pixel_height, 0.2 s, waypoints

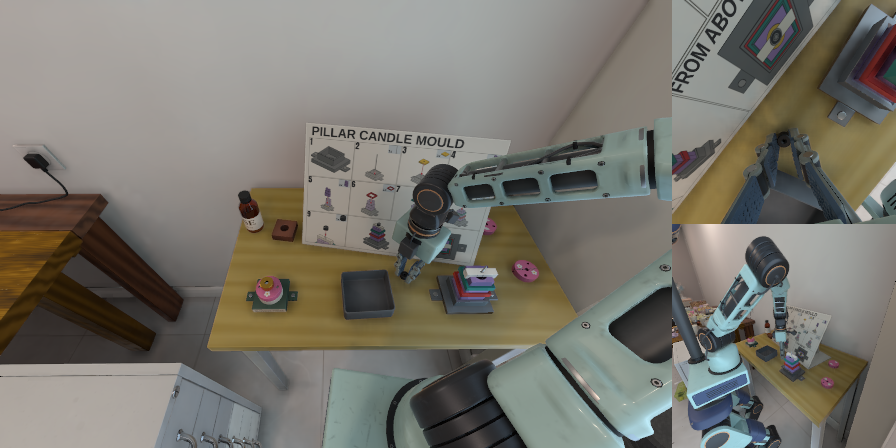R 174 598 340, 0 100 0, 71 0 -70, 18. Base. Camera 622, 0 77 64, 100 0 0

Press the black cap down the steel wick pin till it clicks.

R406268039500500500482 B500500500
